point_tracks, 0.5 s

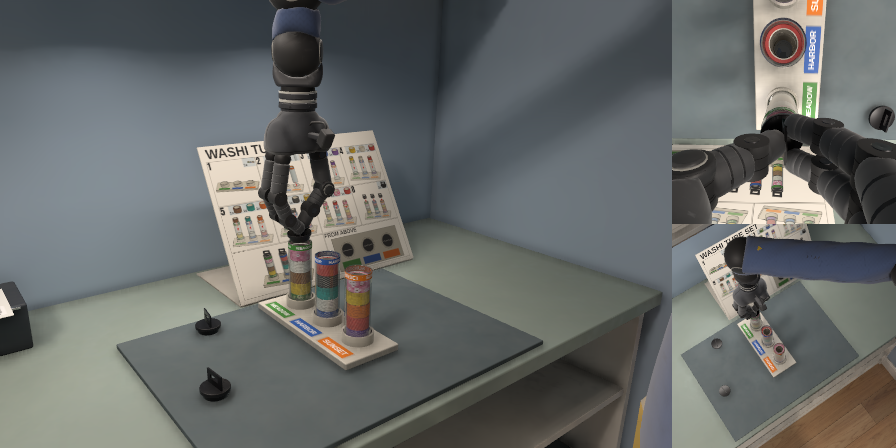R -61 -9 942, -1 96 29, -83 15 -54, 0, tips 0 -9 176, 15 9 178, -15 11 178. Base. Camera 442, 1 -96 -29
0: (297.2, 144.7, 0.907)
1: (302.9, 216.7, 0.948)
2: (292.3, 218.5, 0.937)
3: (0.000, -0.009, 0.176)
4: (0.015, 0.009, 0.178)
5: (-0.015, 0.011, 0.178)
base: (0.000, 0.000, 0.000)

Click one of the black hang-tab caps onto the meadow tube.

0: (297.5, 153.1, 0.911)
1: (303.2, 224.4, 0.951)
2: (292.6, 226.2, 0.940)
3: (0.000, 0.003, 0.170)
4: (0.015, -0.002, 0.174)
5: (-0.015, 0.001, 0.174)
